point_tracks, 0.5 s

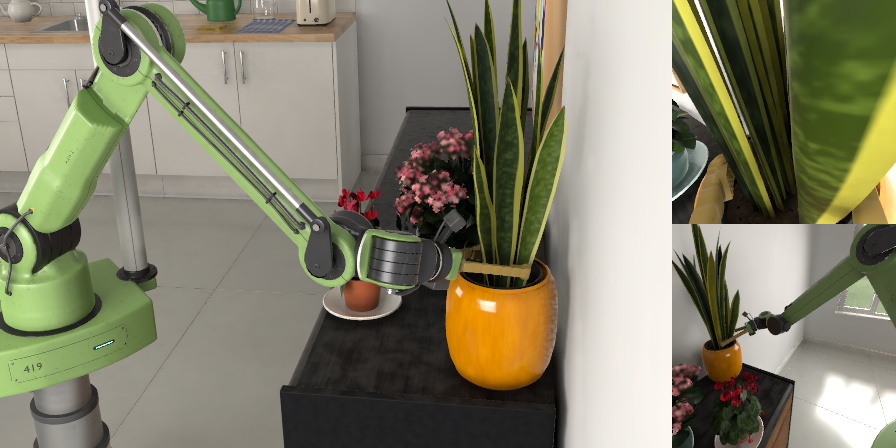R 284 66 1479, 76 4 65, 62 28 -74, 88. Camera 871, -4 -92 -39
0: (453.1, 260.2, 1.401)
1: (476.3, 251.8, 1.519)
2: (523.8, 271.3, 1.439)

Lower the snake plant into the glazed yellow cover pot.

0: (452.4, 265.0, 1.404)
1: (478.6, 257.3, 1.517)
2: (519.7, 274.4, 1.448)
